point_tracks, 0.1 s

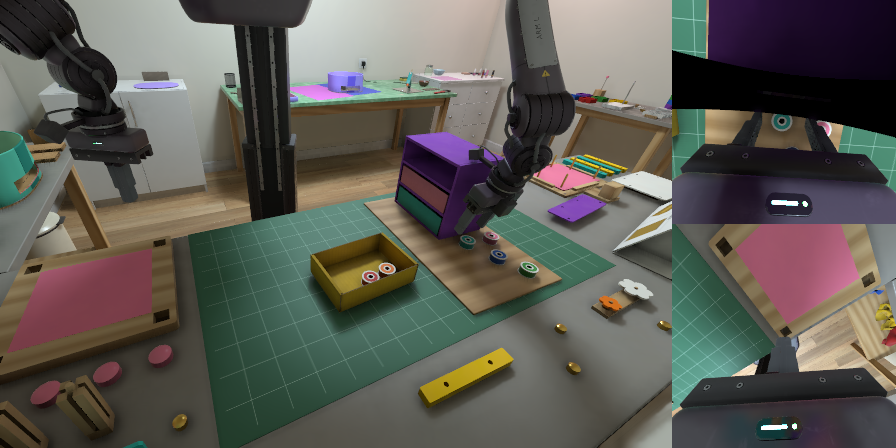R -388 -55 573, -5 83 56, -100 -7 2, 0. L 322 2 728, -17 66 74, 90 -20 39, 62. Base. Camera 455, 5 -83 -56
0: (103.7, 129.6, 0.505)
1: (132.9, 194.0, 0.573)
2: (122.4, 193.2, 0.573)
10: (499.0, 186.4, 0.639)
11: (482.8, 220.5, 0.743)
12: (457.8, 227.5, 0.712)
base: (0.000, 0.000, 0.000)

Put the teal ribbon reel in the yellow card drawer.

0: (104.0, 129.4, 0.506)
1: (133.2, 193.7, 0.573)
2: (122.7, 193.0, 0.573)
10: (498.0, 191.7, 0.643)
11: (482.0, 224.9, 0.747)
12: (457.1, 232.1, 0.716)
